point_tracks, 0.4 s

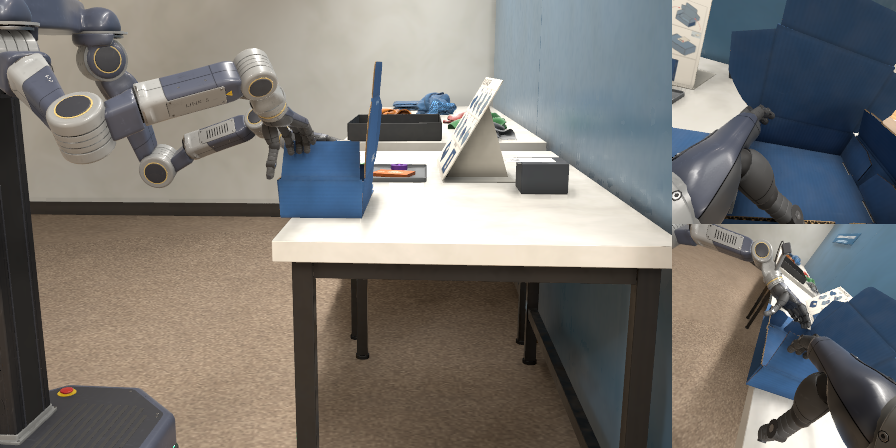R -107 -120 1458, 6 90 42, 31 -42 86, 96, tips 16 -13 120, 21 112 118, 4 118 116, -13 118 115, -28 115 95. L -29 -134 1696, 22 72 -66, -98 16 -15, 96, tips 14 36 106, 21 -129 107, 4 -130 109, -12 -131 105, -30 -123 86. Base. Camera 1090, -1 -98 -21
0: (275.3, 103.6, 1.408)
1: (269.9, 173.1, 1.409)
2: (291.4, 152.7, 1.508)
3: (0.016, -0.013, 0.120)
4: (0.021, 0.112, 0.118)
5: (0.004, 0.118, 0.116)
6: (-0.013, 0.118, 0.115)
7: (-0.028, 0.115, 0.095)
10: (311.9, 131.9, 1.775)
11: (297.6, 168.7, 1.687)
12: (346.8, 161.3, 1.704)
13: (0.014, 0.036, 0.106)
14: (0.021, -0.129, 0.107)
15: (0.004, -0.130, 0.109)
16: (-0.012, -0.131, 0.105)
17: (-0.030, -0.123, 0.086)
base: (0.000, 0.000, 0.000)

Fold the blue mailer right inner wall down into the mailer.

0: (277.4, 103.6, 1.418)
1: (274.7, 171.1, 1.423)
2: (291.6, 154.5, 1.510)
3: (0.015, -0.004, 0.121)
4: (0.021, 0.107, 0.120)
5: (0.004, 0.112, 0.120)
7: (-0.028, 0.114, 0.095)
10: (312.1, 133.1, 1.775)
11: (297.7, 170.0, 1.687)
12: (347.0, 162.6, 1.704)
13: (0.014, 0.035, 0.107)
14: (0.021, -0.129, 0.108)
16: (-0.013, -0.131, 0.105)
17: (-0.031, -0.126, 0.082)
